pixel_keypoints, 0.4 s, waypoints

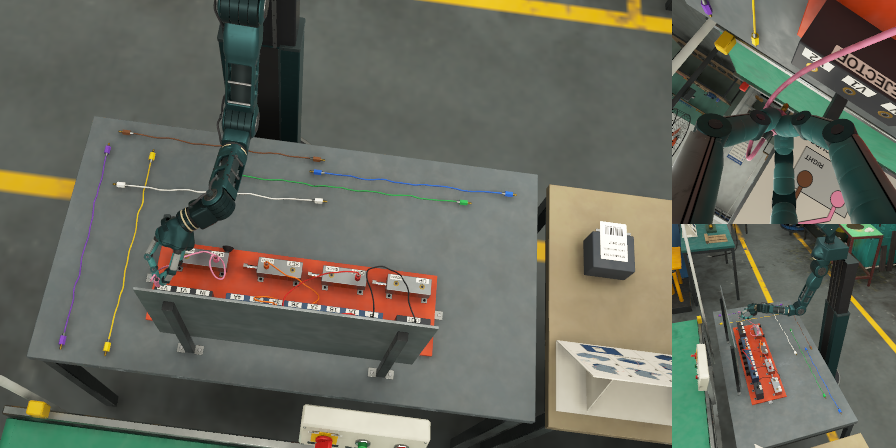R -433 133 1843, -36 90 26, 93 36 6, 0, tips 0 -12 151, 0 0 146, -11 6 152. Base. Camera 1927, 6 -38 -92

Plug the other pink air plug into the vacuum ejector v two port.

R340527503325585512330587513t500514492i490494493m520489487 B500500500
